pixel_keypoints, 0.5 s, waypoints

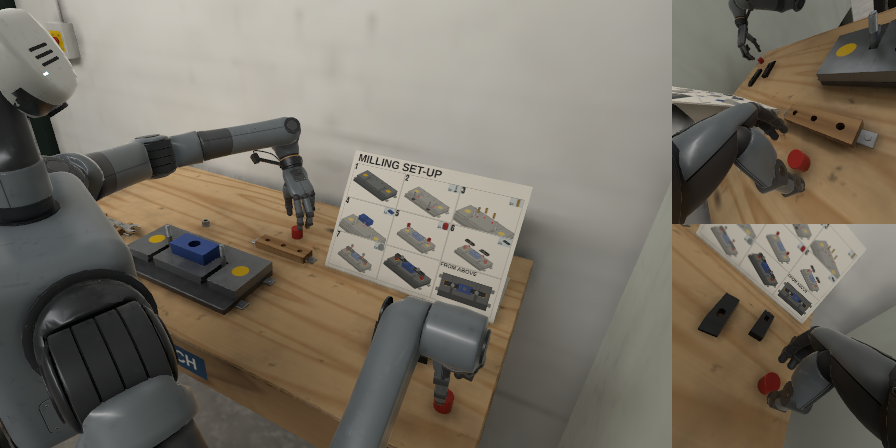R 184 261 720, -1 87 49, 49 -42 76, 47, tips 17 15 124, 26 78 125, 6 78 124, -13 40 67. L -109 -18 1204, -2 87 49, -50 -43 75, 71, tips 17 -3 124, 28 -90 125, 6 -90 125, -13 -41 67. Base. Camera 637, 2 -87 -49

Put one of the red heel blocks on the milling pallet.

R616678528599780524612734527t500500500i500500500m500499500r500500501 L459429500452478503468501497t500500500i500500500m500500500r500500499 B500500500
